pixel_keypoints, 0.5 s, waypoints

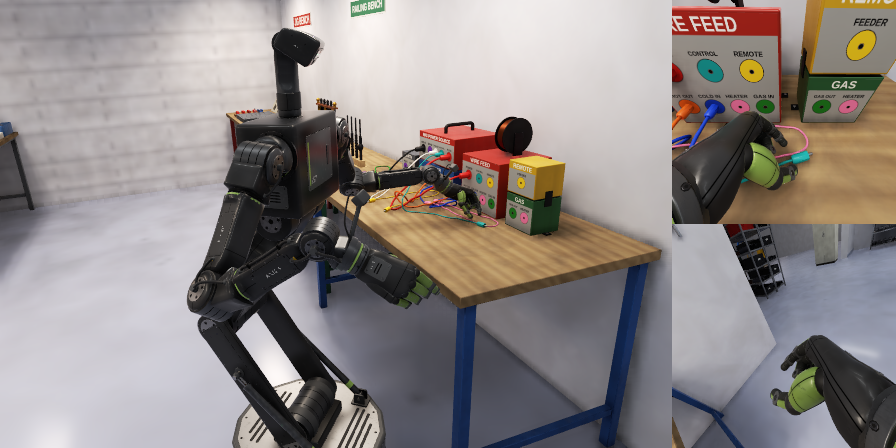R 168 117 926, 67 39 64, 58 26 -77, 19, tips 14 23 124, 15 71 125, 6 44 74, -10 40 66, -22 39 59. L 514 -38 1815, 40 90 -17, -80 25 -54, 19, tips 14 -23 124, 15 -70 125, 6 -44 74, -10 -40 66, -21 -39 60. Base. Camera 1457, -5 -94 -34

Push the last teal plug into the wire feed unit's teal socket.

R549559500t500500500i500500500m500500500r500500500l500500500 L624443496637487499641485495t501493499i501507499m500500499r500500499l500499499 B500500500
